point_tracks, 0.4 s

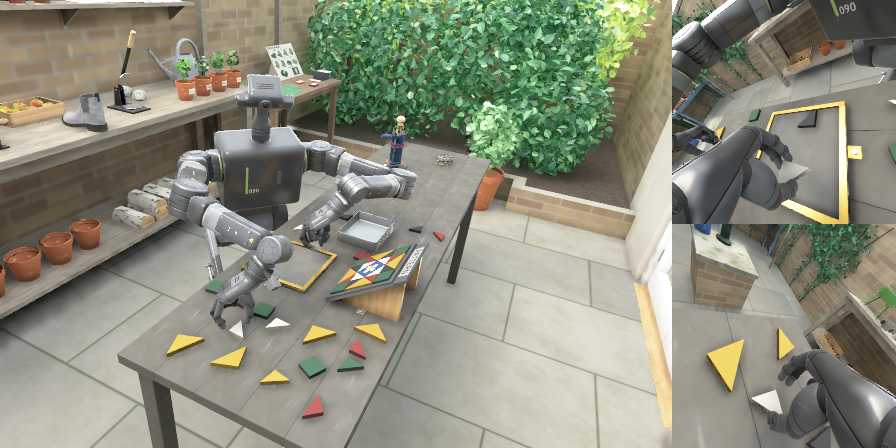R -257 246 1137, -7 87 49, -96 7 -26, 44, tips 15 17 125, 24 77 126, 6 76 126, -10 40 66, -21 39 59. L -68 60 1417, -7 87 49, 97 -5 22, 22, tips 15 -28 124, 24 -65 125, 6 -63 125, -10 -43 56, -22 -42 51. Base. Camera 823, 7 -87 -48
0: (232.0, 281.6, 1.079)
1: (246.7, 318.2, 1.145)
2: (220.8, 321.3, 1.128)
3: (0.015, 0.017, 0.125)
4: (0.024, 0.077, 0.126)
5: (0.006, 0.076, 0.126)
6: (-0.010, 0.040, 0.066)
7: (-0.021, 0.039, 0.059)
10: (315.6, 208.5, 1.358)
11: (320.1, 241.6, 1.422)
12: (307.2, 242.3, 1.412)
13: (0.015, -0.028, 0.124)
14: (0.024, -0.065, 0.125)
15: (0.006, -0.063, 0.125)
16: (-0.010, -0.043, 0.056)
17: (-0.022, -0.042, 0.051)
base: (0.000, 0.000, 0.000)

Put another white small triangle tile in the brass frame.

0: (231.1, 282.5, 1.078)
1: (246.0, 319.3, 1.144)
2: (219.9, 322.2, 1.128)
3: (0.015, 0.017, 0.124)
4: (0.024, 0.076, 0.125)
5: (0.006, 0.076, 0.125)
6: (-0.010, 0.041, 0.065)
10: (278.2, 218.4, 1.347)
11: (281.8, 251.5, 1.409)
12: (273.5, 252.5, 1.401)
13: (0.016, -0.041, 0.121)
14: (0.023, -0.059, 0.123)
15: (0.006, -0.057, 0.122)
